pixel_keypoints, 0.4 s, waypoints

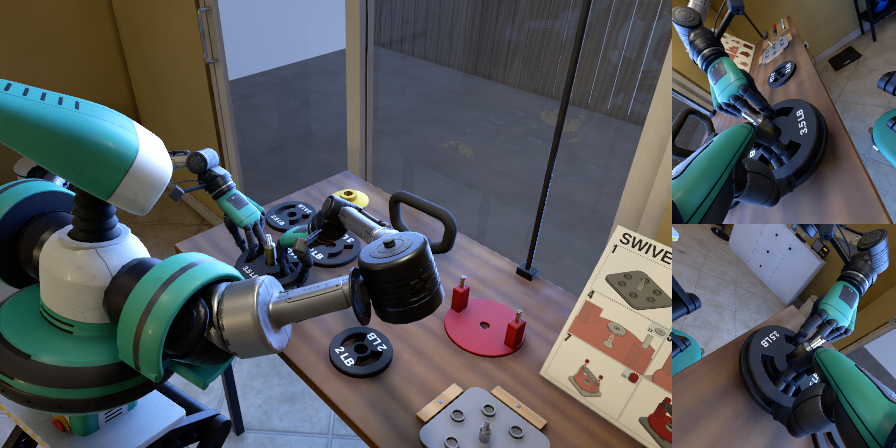R -86 105 1168, -3 81 59, -80 -37 47, 13, tips 15 33 124, 23 61 125, 7 61 125, -10 43 56, -22 41 51. L -202 60 1241, 8 83 55, -81 -27 53, 13, tips 14 -38 124, 24 -66 125, 5 -66 125, -11 -43 56, -22 -42 51. Base. Camera 803, -3 -83 -56

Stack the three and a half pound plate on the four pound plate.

R458504500466576498452566501t500498500i500502500m500502500r500500500l500500500 L402471500405534502417542499t500502500i500498500m500498500r500500500l501500500 B500500500
